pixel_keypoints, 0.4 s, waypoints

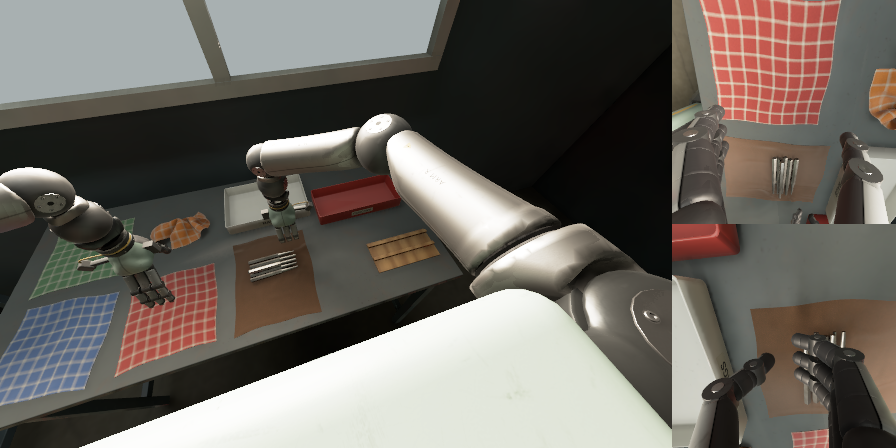R -166 27 776, 0 58 82, 29 78 -55, 20, tips 0 -20 145, 23 17 146, 0 18 146, -23 18 147. L -460 132 595, -1 58 81, -31 -77 55, 126, tips 0 76 145, 23 -74 147, 0 -74 147, -23 -74 147. Base. Head -18 54. Camera 1546, 0 -59 -81

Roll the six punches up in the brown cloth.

R445478505451501508452519500t500495500i500505500m500505500r500505499 L304534528334537514335600533t500489500i500511500m500511500r500511500 B500500500
